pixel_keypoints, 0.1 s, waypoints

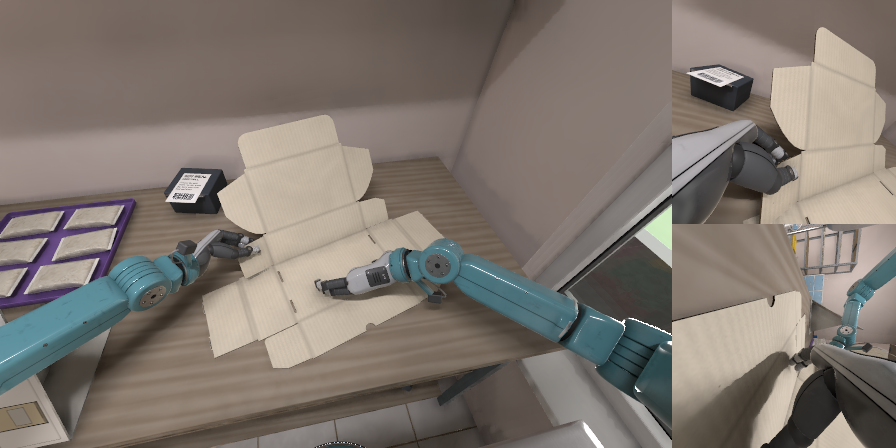R 28 113 636, -35 1 94, -89 32 -34, 96, tips 16 -26 115, 21 117 117, 4 119 118. L -183 58 627, 83 17 52, 35 56 -75, 0, tips 19 -45 123, 20 -59 126, 4 -51 121. Base. Head -11 48. Camera 556, 0 -67 -74

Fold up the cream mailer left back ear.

R535591508532563507487591505t510508503i502500500m500500500 L365518483421545491422534488t497469482i500528487m500503499 B500500500 E500500
